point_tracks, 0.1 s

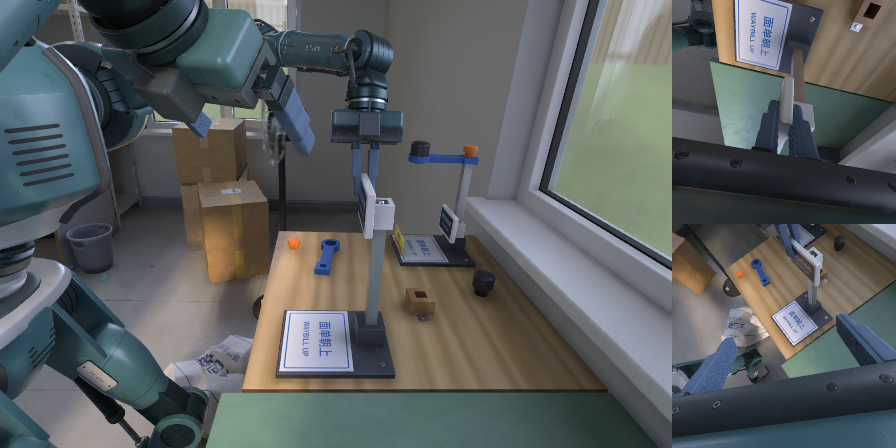R -85 -90 370, 25 35 90, 92 22 -34, 110. L 45 -58 621, -3 100 10, 100 2 5, 11. Base. Camera 478, 4 -92 -40
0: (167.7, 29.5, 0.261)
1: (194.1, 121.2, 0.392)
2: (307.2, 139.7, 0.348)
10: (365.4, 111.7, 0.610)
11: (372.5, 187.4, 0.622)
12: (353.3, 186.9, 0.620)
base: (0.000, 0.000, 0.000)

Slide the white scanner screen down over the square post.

0: (167.7, 29.4, 0.261)
1: (194.1, 121.1, 0.392)
2: (307.2, 139.6, 0.348)
10: (363.8, 133.2, 0.623)
11: (367.4, 206.8, 0.635)
12: (355.4, 206.6, 0.634)
